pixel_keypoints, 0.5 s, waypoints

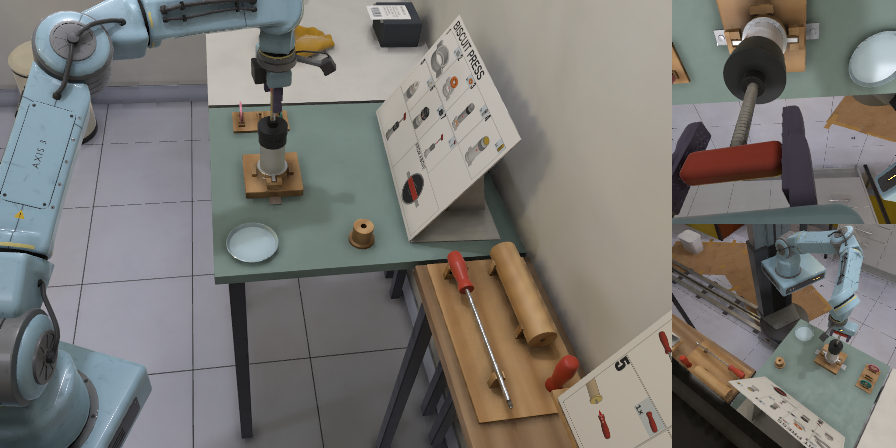R -111 -223 1110, -8 67 74, 31 72 -62, 57. Base. Camera 1690, 8 -67 -74

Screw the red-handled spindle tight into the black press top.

R436234498436304497437336499 B499500500
